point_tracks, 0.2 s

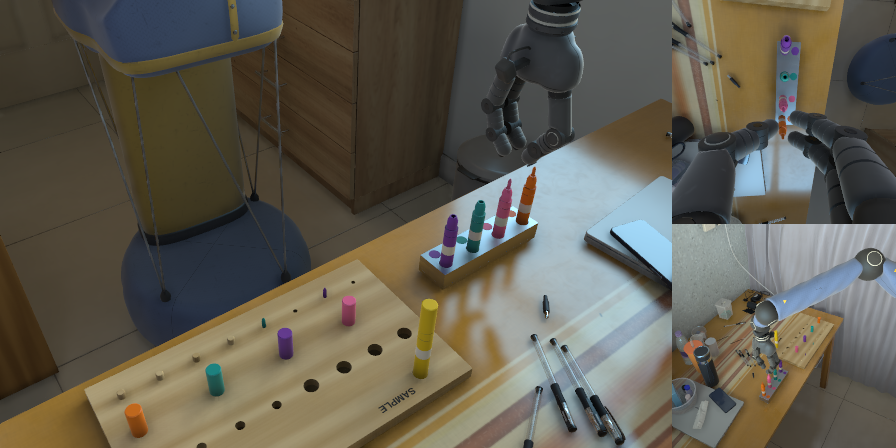R 261 -111 907, -1 74 67, -58 -55 61, 12, tips 0 -18 177, 15 17 178, -15 16 178. Base. Camera 686, 0 -77 -64
0: (539.2, 66.8, 0.827)
1: (529.3, 149.5, 0.898)
2: (512.1, 138.7, 0.917)
3: (0.000, -0.018, 0.177)
4: (0.015, 0.017, 0.178)
5: (-0.015, 0.016, 0.178)
base: (0.000, 0.000, 0.000)

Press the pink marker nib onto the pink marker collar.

0: (536.8, 77.3, 0.837)
1: (527.2, 158.3, 0.907)
2: (510.2, 147.3, 0.927)
3: (0.000, -0.019, 0.177)
4: (0.015, 0.016, 0.178)
5: (-0.015, 0.017, 0.178)
